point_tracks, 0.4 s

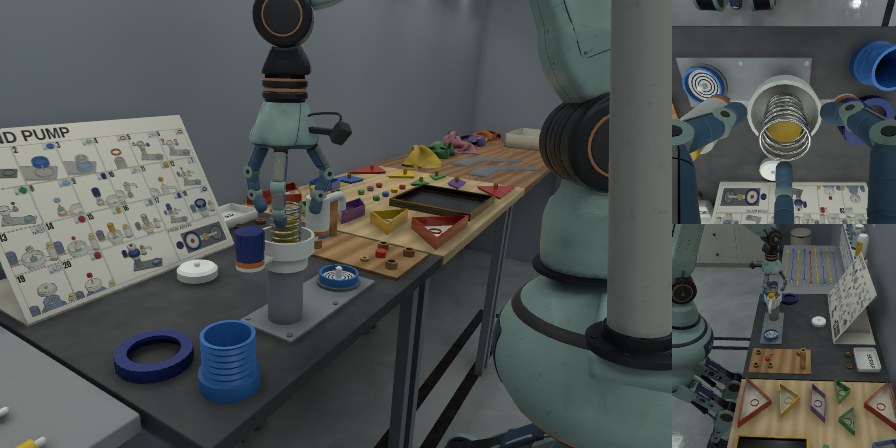R -72 -23 682, -3 95 31, -89 12 -44, 73, tips 0 -45 146, 39 22 146, -38 22 147. Base. Camera 376, 4 -95 -31
0: (284.2, 121.9, 0.645)
1: (314.2, 203.9, 0.703)
2: (253.2, 210.7, 0.662)
3: (0.000, -0.045, 0.146)
4: (0.039, 0.022, 0.146)
5: (-0.038, 0.022, 0.147)
base: (0.000, 0.000, 0.000)

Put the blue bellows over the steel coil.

0: (283.9, 112.2, 0.640)
1: (314.8, 195.6, 0.699)
2: (252.0, 202.1, 0.656)
3: (0.000, -0.046, 0.146)
4: (0.040, 0.023, 0.146)
5: (-0.039, 0.023, 0.147)
